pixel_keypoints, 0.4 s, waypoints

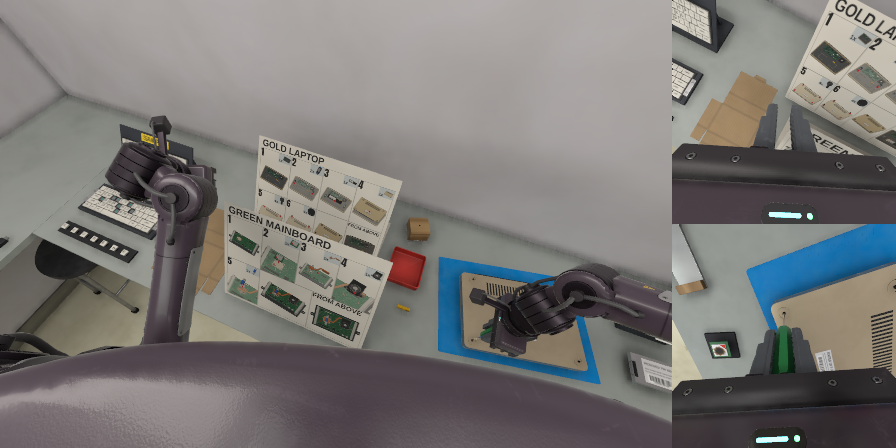R 355 254 657, 0 53 85, 41 -78 48, 17. L -288 -88 622, -1 -5 100, 100 0 1, 14. Base. Camera 813, 0 -52 -85

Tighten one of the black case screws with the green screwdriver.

R678643503647664512653658493 L339430500 B500500500
